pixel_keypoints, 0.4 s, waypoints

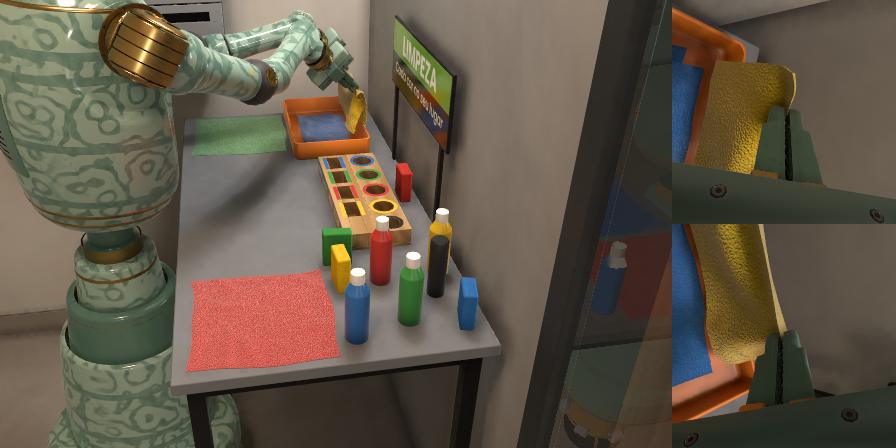R 43 -357 1722, 61 37 70, 70 -67 -25, 2. L 19 -439 1865, 54 29 79, 71 -65 -25, 2. Base. Camera 763, 0 -85 -52

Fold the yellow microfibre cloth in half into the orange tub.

R486277510513314509516308510 L481253510506279509504285508 B500501500
